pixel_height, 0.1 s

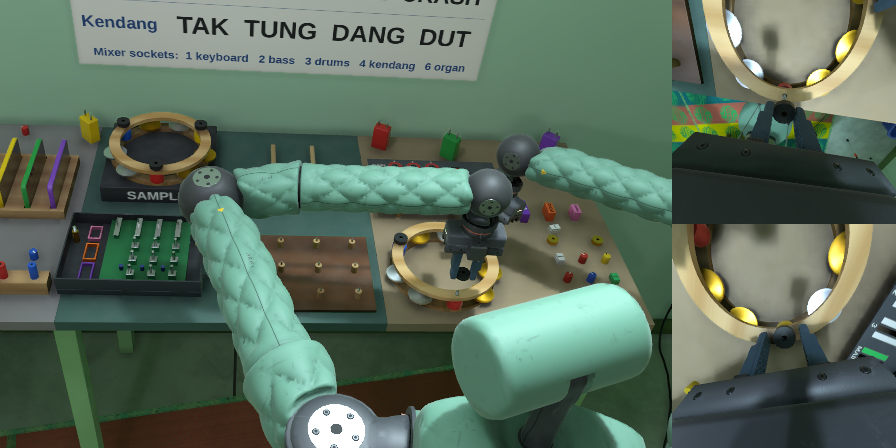R 429 1116 1226, -17 98 -13, -62 0 78, 42. L 359 1069 1061, 0 100 0, 100 0 1, 28. Base. Camera 1166, 7 67 74, 100 -10 0

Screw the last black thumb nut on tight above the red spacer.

L461275085500500500492 B500500500
